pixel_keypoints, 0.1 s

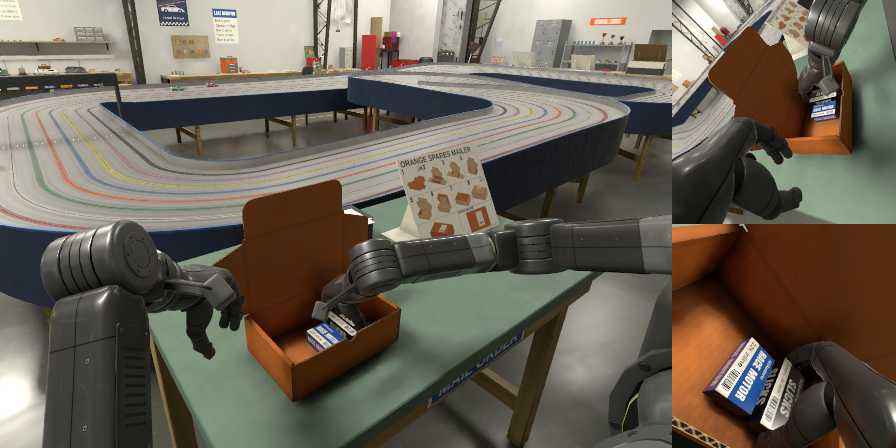R 24 195 789, 21 81 56, -62 -33 71, 79, tips 15 -1 125, 24 93 125, 7 93 126, -10 42 56, -22 42 52. L -158 150 546, 3 85 53, -29 52 -81, 36, tips 15 -21 125, 24 -72 126, 7 -72 125, -10 -40 66, -22 -39 60. Base. Camera 534, 1 -91 -42

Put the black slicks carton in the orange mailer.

R498584503525668510497635497t501518501i500490501m500492500r500500500l500500500 L365558500371689497394639503t500500500i500500500m500500500r500500500l500499500 B500500500
